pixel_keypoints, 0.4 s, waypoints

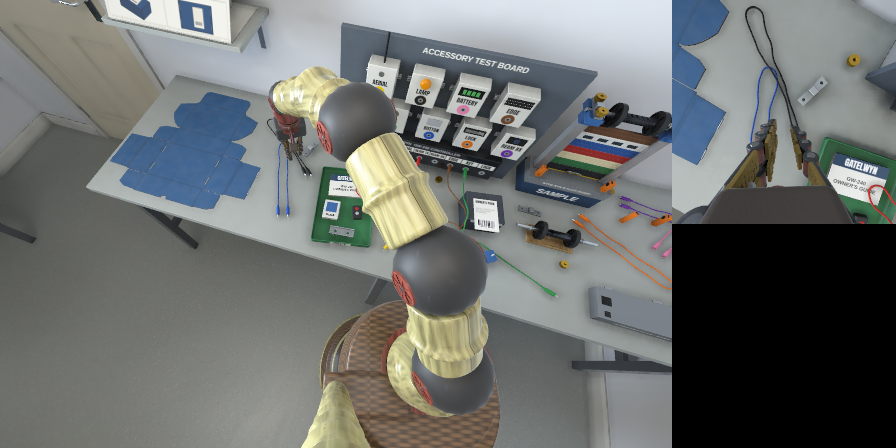R -146 -255 1011, -5 26 97, 97 -22 11, 22. Base. Camera 909, 0 -43 -90

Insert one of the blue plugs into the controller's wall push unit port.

R455369499451404493461394501
